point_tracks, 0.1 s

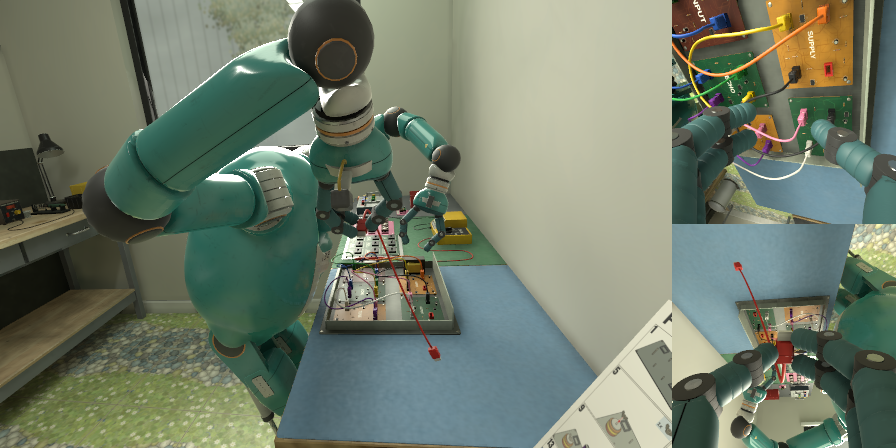R 34 -3 484, 16 64 75, -98 4 18, 9, tips 0 -13 145, 12 13 146, -12 13 146. L 221 50 998, -29 94 17, 90 33 -29, 42, tips 0 30 146, 12 -29 147, -12 -29 147. Base. Camera 501, -8 -96 -28
0: (348.4, 149.0, 0.394)
1: (371.7, 220.2, 0.482)
2: (349.7, 221.2, 0.487)
3: (0.000, -0.013, 0.145)
4: (0.012, 0.013, 0.146)
5: (-0.012, 0.013, 0.146)
10: (430.8, 199.2, 0.977)
11: (427.2, 245.2, 0.989)
12: (405.3, 237.4, 1.007)
13: (0.000, 0.030, 0.146)
14: (0.012, -0.029, 0.147)
15: (-0.012, -0.029, 0.147)
base: (0.000, 0.000, 0.000)

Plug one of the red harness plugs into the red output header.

0: (353.9, 105.5, 0.409)
1: (371.4, 184.0, 0.496)
2: (356.7, 184.8, 0.499)
3: (0.000, -0.003, 0.141)
4: (0.012, 0.005, 0.143)
5: (-0.012, 0.004, 0.143)
10: (428.1, 195.9, 0.985)
11: (427.0, 241.8, 0.992)
12: (404.7, 235.5, 1.004)
